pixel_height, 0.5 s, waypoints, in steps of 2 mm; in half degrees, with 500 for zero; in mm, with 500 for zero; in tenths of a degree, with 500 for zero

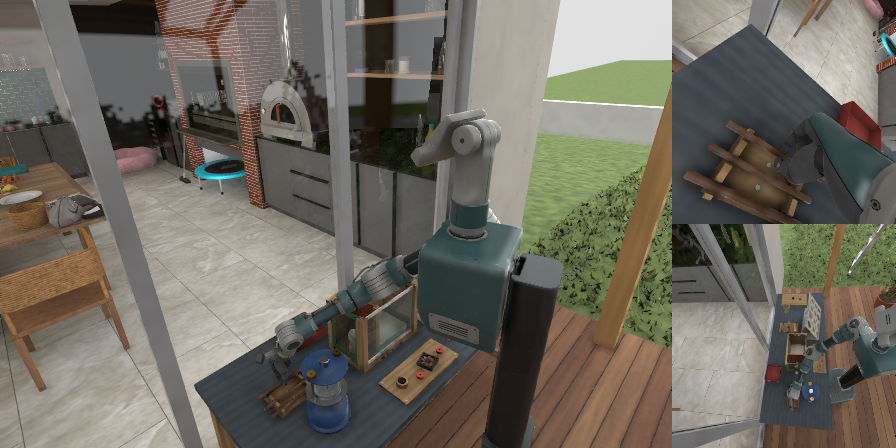R -226 1004 927, 17 97 -19, -65 26 72, 0, tips 15 38 123, 16 60 124, 6 45 64, -10 42 57, -22 41 52. Base. Camera 1803, -2 43 90, 100 5 0

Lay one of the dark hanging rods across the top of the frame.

R287339476508500505500t500504499i500497499m500500500r500500500l501499501 B500500500
